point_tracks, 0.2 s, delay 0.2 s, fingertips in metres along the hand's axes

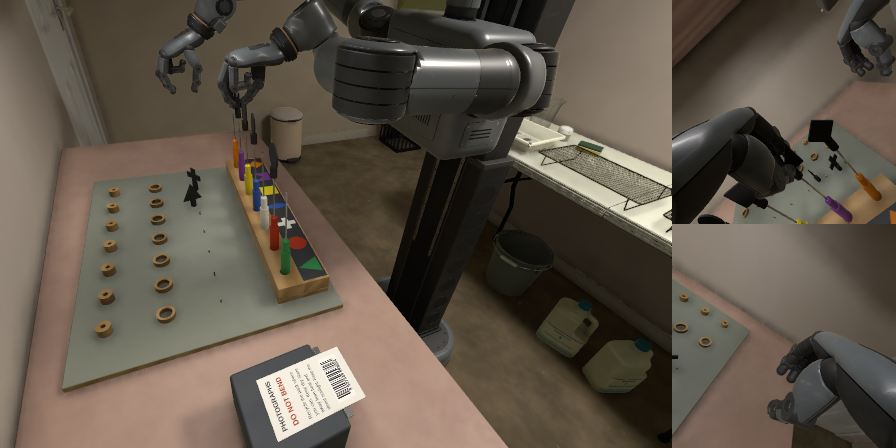R -390 -350 873, -10 79 60, -94 13 -32, 35, tips 16 21 123, 26 73 125, 6 72 125, -13 40 66. L -211 -262 729, -35 81 47, 87 10 48, 3, tips 17 -36 121, 24 -56 124, 6 -55 123, -14 -43 56. Base. Camera 1315, 10 -79 -60
0: (173.3, 32.8, 0.801)
1: (193.7, 85.8, 0.882)
2: (170.5, 85.9, 0.864)
3 thumb: (0.016, 0.021, 0.123)
4 index: (0.026, 0.073, 0.125)
5 middle: (0.006, 0.072, 0.125)
6 ring: (-0.013, 0.040, 0.066)
10: (249.4, 40.1, 0.673)
11: (241.5, 101.3, 0.734)
12: (230.7, 98.4, 0.723)
13 thumb: (0.017, -0.036, 0.121)
14 index: (0.024, -0.056, 0.124)
15 middle: (0.006, -0.055, 0.123)
16 ring: (-0.014, -0.043, 0.056)
base: (0.000, 0.000, 0.000)

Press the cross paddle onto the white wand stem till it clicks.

0: (173.4, 33.0, 0.801)
1: (193.9, 85.9, 0.882)
2: (170.4, 86.0, 0.864)
10: (249.3, 39.9, 0.672)
11: (244.8, 102.1, 0.737)
12: (227.0, 97.3, 0.719)
13 thumb: (0.017, -0.030, 0.123)
14 index: (0.025, -0.064, 0.125)
15 middle: (0.006, -0.064, 0.124)
16 ring: (-0.013, -0.041, 0.064)
